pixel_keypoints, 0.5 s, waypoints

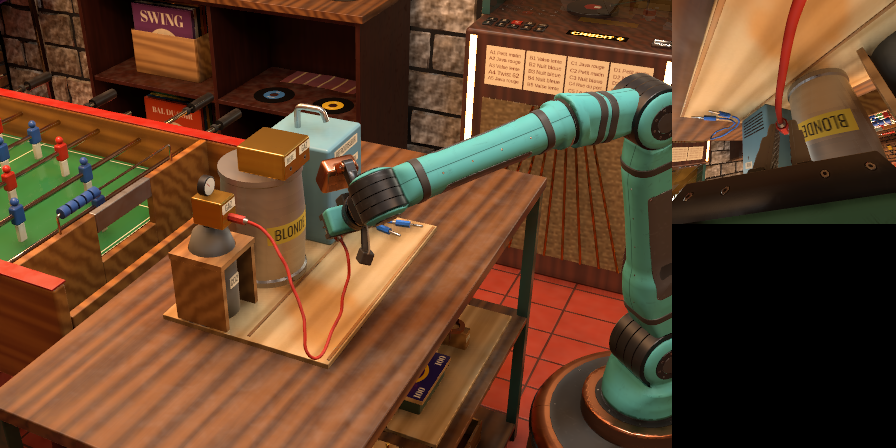R 2 14 1737, -31 27 91, -90 24 -38, 15. Camera 1029, -2 -87 -50

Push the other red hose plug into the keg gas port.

R552392496517431483510438483
